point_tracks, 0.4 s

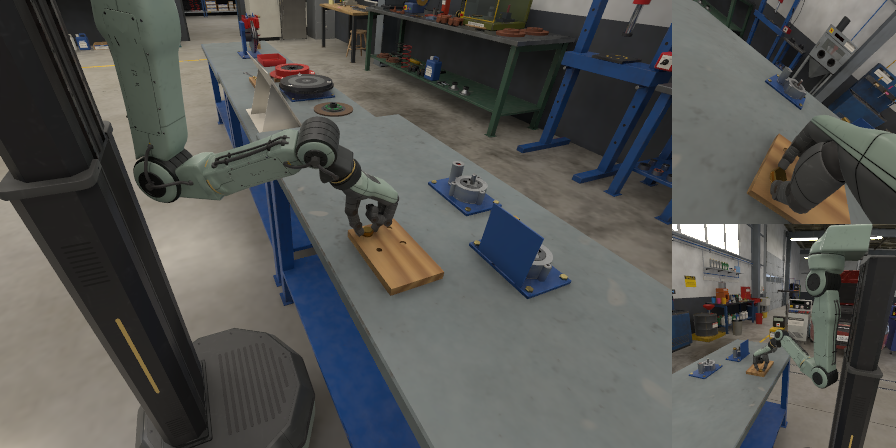R 73 8 795, -1 80 60, 92 -22 31, 8, tips 19 37 148, 21 74 150, 8 52 79, -14 49 70. Base. Camera 518, 1 -80 -60
0: (371.0, 180.0, 0.723)
1: (361.6, 227.7, 0.790)
2: (372.5, 225.0, 0.799)
3: (0.019, 0.037, 0.148)
4: (0.021, 0.074, 0.150)
5: (0.008, 0.052, 0.079)
6: (-0.014, 0.049, 0.070)
base: (0.000, 0.000, 0.000)

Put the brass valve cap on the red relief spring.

0: (371.6, 167.7, 0.707)
1: (364.3, 217.2, 0.776)
2: (372.3, 215.1, 0.782)
3: (0.020, 0.047, 0.145)
4: (0.022, 0.065, 0.147)
5: (0.008, 0.054, 0.076)
6: (-0.014, 0.051, 0.068)
